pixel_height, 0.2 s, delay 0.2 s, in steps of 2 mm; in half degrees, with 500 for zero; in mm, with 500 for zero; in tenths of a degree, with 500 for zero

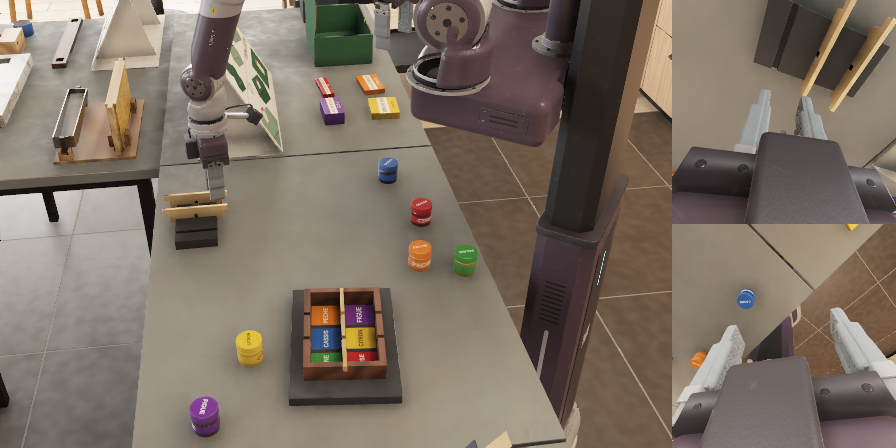R 114 626 1556, 0 100 0, 49 0 87, 94. L -236 804 1252, 0 100 0, -30 0 95, 30. Base. Camera 1707, -1 58 82, 100 1 0

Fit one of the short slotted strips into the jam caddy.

R393034541500500500500 L204189437500519500500 B500500500
